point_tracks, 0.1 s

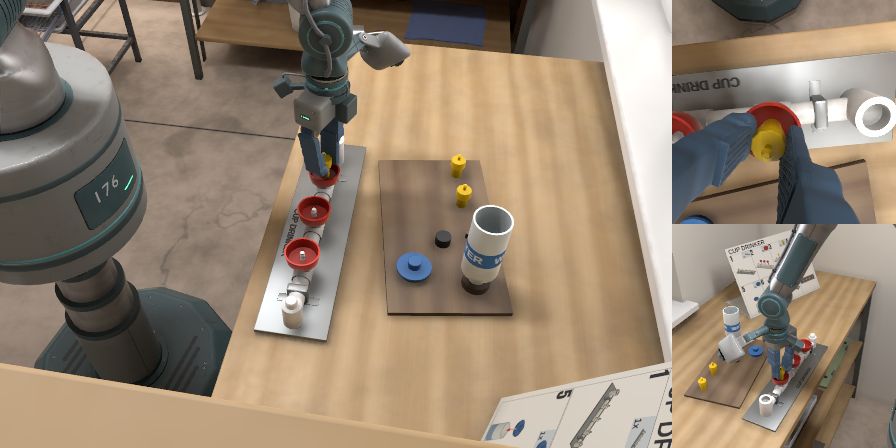R -13 -112 1032, 0 66 75, 54 -63 56, 24. Base. Camera 795, 0 -66 -75
0: (326.3, 98.0, 0.942)
1: (320.1, 164.0, 1.020)
2: (334.3, 149.0, 1.044)
base: (0.000, 0.000, 0.000)

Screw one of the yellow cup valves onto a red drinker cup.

0: (327.9, 99.6, 0.940)
1: (323.8, 160.4, 1.026)
2: (334.3, 156.5, 1.032)
